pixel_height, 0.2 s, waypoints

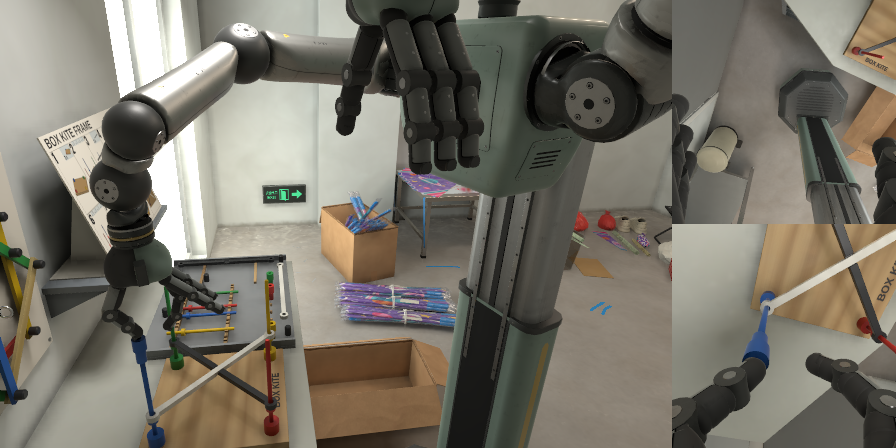R -283 410 567, 3 100 0, 87 -3 48, 28, tips 0 -22 143, 23 103 129, 0 24 147, -23 103 129. L 47 67 376, 0 100 0, -47 0 88, 126, tips 0 76 145, 23 -74 147, 0 -74 147, -23 -74 147. Base. Camera 670, 1 38 93, 100 -2 0

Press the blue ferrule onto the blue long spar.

R150319270501499497506t500494504i500500500m500501500r500499501 L385132603500500500500 B500500500
